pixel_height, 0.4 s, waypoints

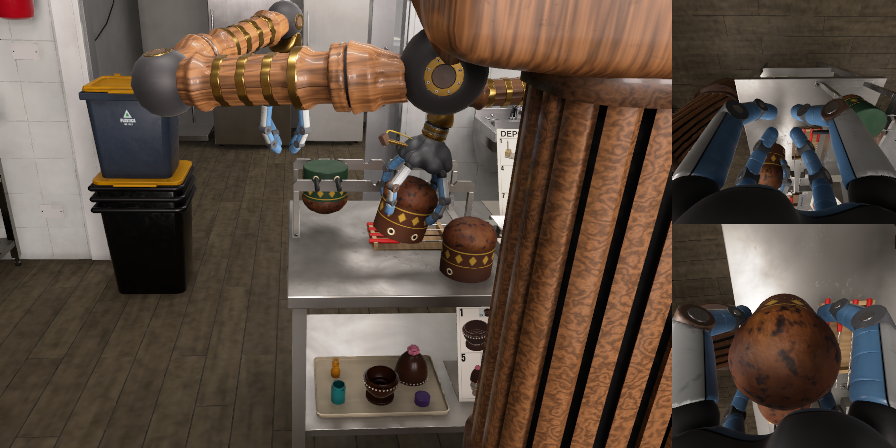R 194 515 1291, -24 97 3, 68 15 71, 124, tips 0 -72 179, 74 0 179, 0 71 179, -70 0 179. L -110 377 1324, 0 100 4, -75 -3 66, 34, tips 0 27 179, 27 0 179, 0 -26 179, -27 0 179. Base. Camera 697, 1 41 91, 100 -3 0

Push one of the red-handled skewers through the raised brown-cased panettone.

R435162274502504553485t500506499i490500499m500487499r512500499 L338160267500500500501t500500500i500500500m500500500r500500501 B500500500
